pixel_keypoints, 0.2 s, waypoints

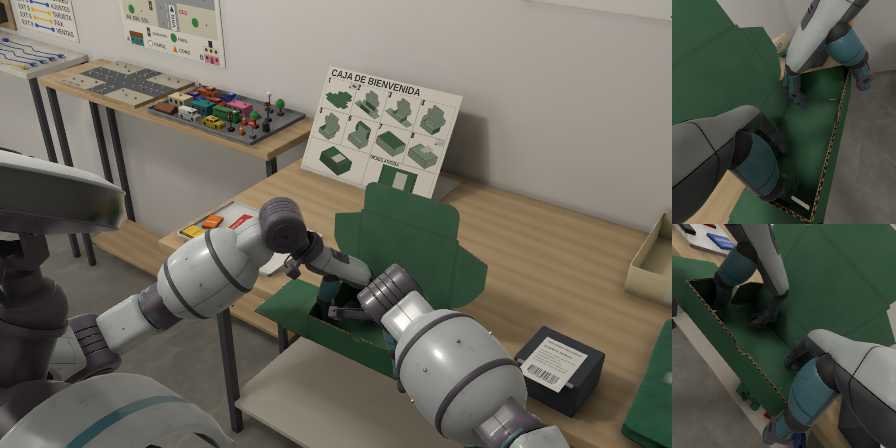R 137 245 1254, 15 86 49, 31 -51 80, 105, tips 21 -5 153, 30 121 154, 7 119 155. L 26 187 1367, 3 85 52, -98 13 -15, 42, tips 24 -29 153, 29 -90 154, 6 -92 154. Base. Camera 898, -1 -85 -52

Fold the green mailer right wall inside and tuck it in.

R570621501568732503586669498t500500500i500499500m493496500 L510571507492647506528640507t492513501i500499500m500500501
